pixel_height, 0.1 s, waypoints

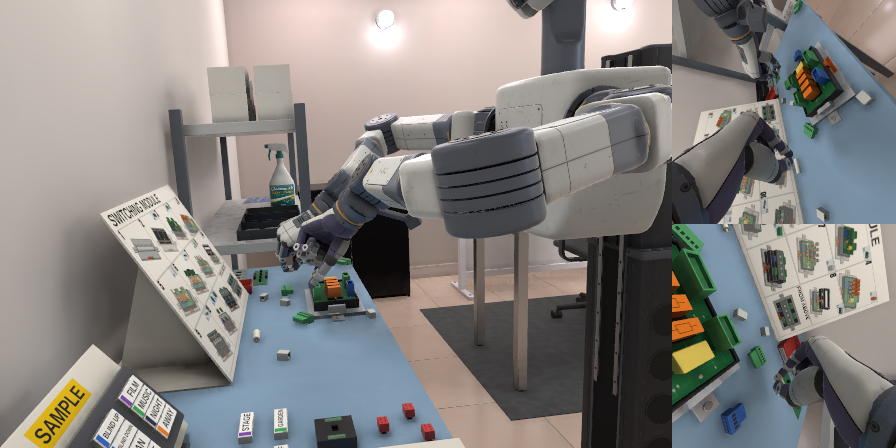R -122 298 1131, -24 90 37, -89 -5 -45, 0, tips 15 36 124, 16 59 125, 7 44 68, -10 41 61, -21 40 55. L -56 253 857, -47 87 -18, 37 0 -93, 0, tips 13 -38 123, 18 -48 125, 6 -44 69, -10 -42 60, -21 -40 55. Base. Camera 351, -1 18 98, 100 6 0

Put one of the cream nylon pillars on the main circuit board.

R299257075461508487501t500504499i500496499m500500499r500501500l500500500 L311279099500501499501t502496500i500497500m500500500r500501500l500500500 B500500500
